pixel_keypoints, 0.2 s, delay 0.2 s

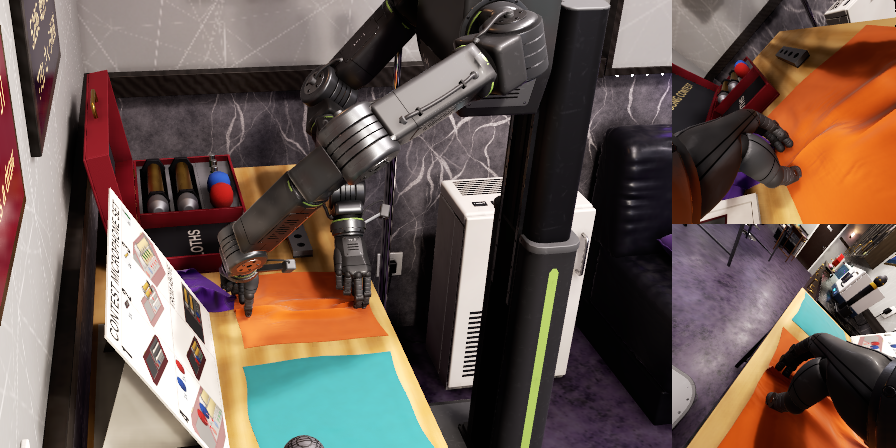R 41 136 1655, -3 89 46, 18 45 -87, 28, tips 12 15 104, 20 57 105, 5 55 105, -8 34 55, -18 33 50. L -161 145 1625, -3 88 48, 17 47 -86, 26, tips 13 -18 104, 20 -56 105, 5 -58 105, -8 -34 55, -18 -33 50. Base. Camera 911, 3 -88 -47

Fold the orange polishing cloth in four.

R523525501519604497522618504t501507500i500492500m500492500r500500500l500500500 L410534500412628504410613497t500493500i500508500m500507500l500500500 B500500500
